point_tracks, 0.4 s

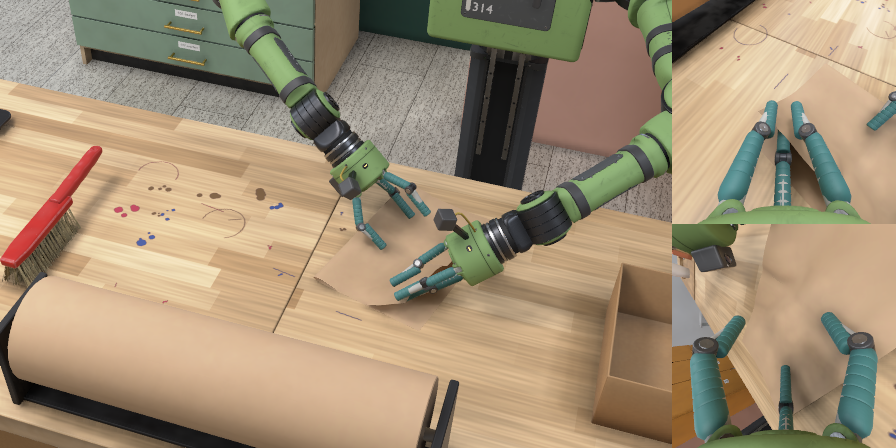R 114 1 1489, 64 76 10, -74 65 -16, 92. L 99 97 1368, -86 46 21, -39 -87 31, 20. Camera 1021, 2 -74 -67
0: (358.1, 166.7, 1.478)
1: (431.1, 201.5, 1.498)
2: (380.3, 246.5, 1.480)
10: (474.6, 251.7, 1.344)
11: (396.5, 276.8, 1.374)
12: (407.6, 300.7, 1.362)

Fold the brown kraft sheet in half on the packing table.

0: (358.1, 167.7, 1.479)
1: (431.1, 202.4, 1.500)
2: (380.3, 247.5, 1.482)
10: (472.9, 256.0, 1.346)
11: (394.0, 279.3, 1.374)
12: (404.6, 303.4, 1.362)
